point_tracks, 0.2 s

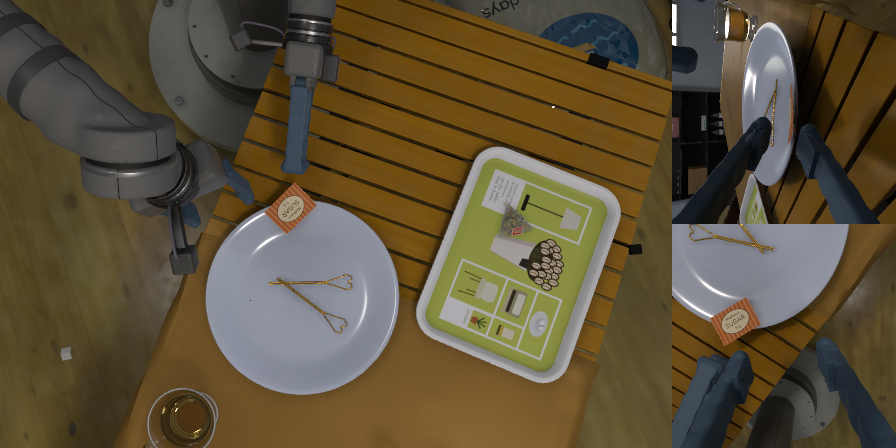R -153 -28 832, 14 14 98, -92 39 7, 60. L -57 -89 921, -12 96 25, 6 -24 97, 25. Camera 959, 0 -16 -99
0: (180.8, 181.8, 0.714)
1: (243.9, 188.8, 0.829)
2: (187.4, 213.4, 0.835)
10: (303.8, 73.7, 0.891)
11: (296.4, 157.8, 0.942)
12: (292.7, 162.5, 0.899)

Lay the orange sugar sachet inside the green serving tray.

0: (180.5, 181.9, 0.714)
1: (243.9, 188.9, 0.829)
2: (187.3, 213.3, 0.835)
10: (301.4, 92.1, 0.904)
11: (294.2, 174.1, 0.954)
12: (290.6, 179.3, 0.914)
